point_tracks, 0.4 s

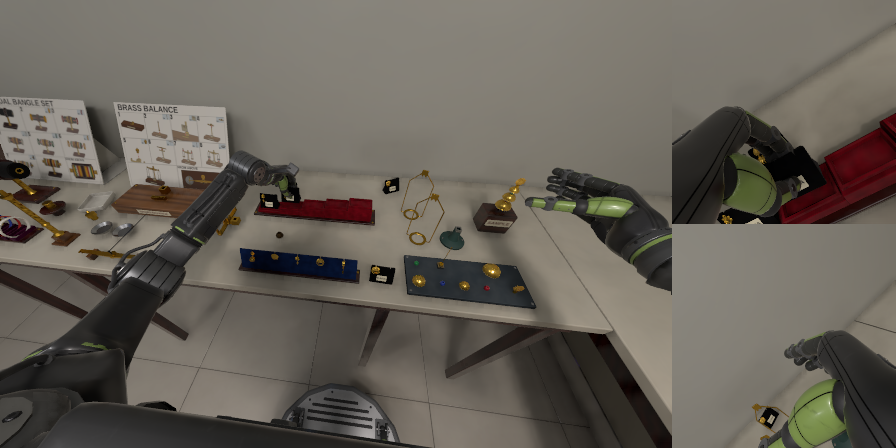R 367 -63 389, -62 -42 66, 77 -47 43, 96, tips 15 -12 123, 21 106 124, 4 106 125, -13 107 122, -28 104 102. L -150 -103 739, 16 58 80, -12 81 -57, 7, tips 15 -35 124, 24 -57 125, 6 -58 125, -10 -42 56, -22 -42 51. Base. Camera 552, 0 -68 -73
0: (655.1, 213.9, 0.309)
1: (533.5, 201.1, 0.364)
2: (558.1, 174.4, 0.414)
3: (0.015, -0.012, 0.123)
4: (0.021, 0.106, 0.124)
5: (0.004, 0.106, 0.125)
6: (-0.013, 0.107, 0.122)
7: (-0.028, 0.104, 0.102)
10: (276.0, 162.7, 0.643)
11: (288.5, 194.7, 0.731)
12: (290.4, 188.6, 0.746)
13: (0.015, -0.035, 0.124)
14: (0.024, -0.057, 0.125)
15: (0.006, -0.058, 0.125)
16: (-0.010, -0.042, 0.056)
17: (-0.022, -0.042, 0.051)
base: (0.000, 0.000, 0.000)

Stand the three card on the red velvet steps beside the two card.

0: (655.3, 214.0, 0.309)
1: (533.6, 201.2, 0.363)
2: (558.2, 174.4, 0.413)
10: (275.5, 165.1, 0.642)
11: (288.5, 195.6, 0.733)
12: (289.7, 191.1, 0.745)
13: (0.016, -0.046, 0.120)
14: (0.023, -0.052, 0.124)
15: (0.006, -0.054, 0.123)
16: (-0.011, -0.042, 0.056)
17: (-0.021, -0.042, 0.051)
